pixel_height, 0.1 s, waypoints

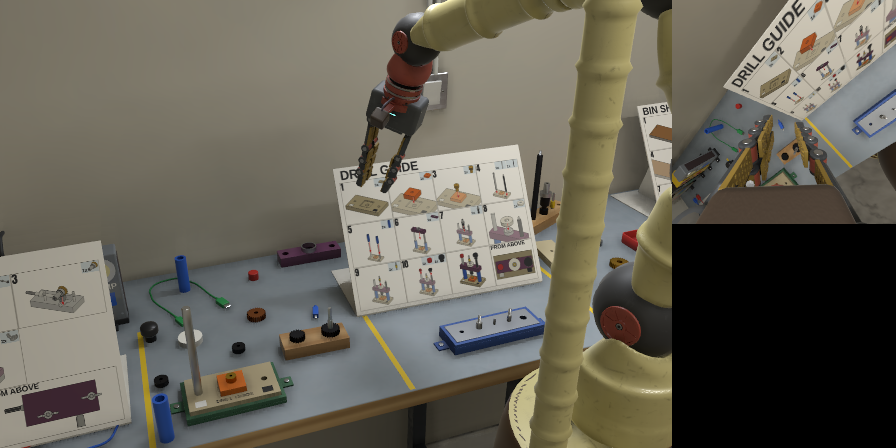R 62 472 1148, -22 94 24, 87 30 -39, 32. Base. Camera 765, -1 44 90, 100 3 0

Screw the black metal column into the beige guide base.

R399160306507482489500 B500500500
